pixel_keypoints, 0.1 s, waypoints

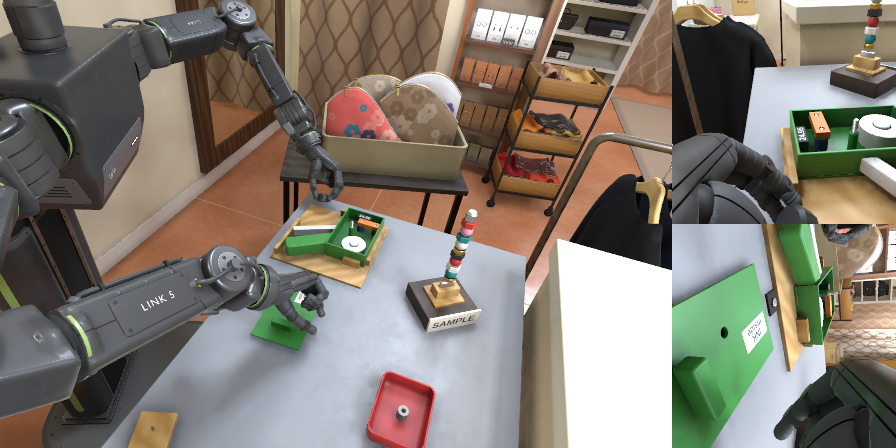R -33 155 668, 55 77 31, 37 -56 74, 12, tips 13 22 105, 13 57 105, 5 36 62, -8 33 55, -18 33 50. L -30 -65 950, -14 99 1, -99 -14 4, 18, tips 13 -24 104, 20 -56 105, 6 -54 105, -8 -36 47, -18 -35 43. Base. Camera 585, 8 -78 -63

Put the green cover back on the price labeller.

R407551514448642514456624508t501500500i500500500r500500500l500500500 L493380500481455500491457500t502489497i499508498m499505498r500500500l501501501 B500500500
